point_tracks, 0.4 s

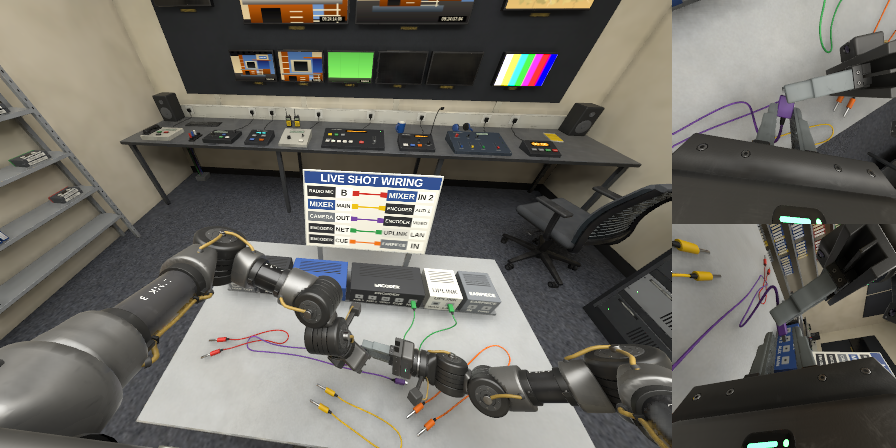R 86 344 623, -93 -11 36, -12 -81 -57, 24. L 59 352 607, 37 60 71, 69 34 -64, 19. Base. Camera 800, 0 -74 -67
0: (411.3, 360.8, 0.580)
1: (366.3, 350.7, 0.635)
2: (365.6, 342.8, 0.610)
10: (341.2, 343.6, 0.521)
11: (362.2, 358.4, 0.594)
12: (351.4, 348.1, 0.619)
base: (0.000, 0.000, 0.000)

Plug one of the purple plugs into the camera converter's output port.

0: (415.2, 361.8, 0.577)
1: (369.7, 352.2, 0.634)
2: (369.0, 342.8, 0.605)
10: (341.2, 343.6, 0.521)
11: (359.6, 355.8, 0.600)
12: (354.0, 350.5, 0.613)
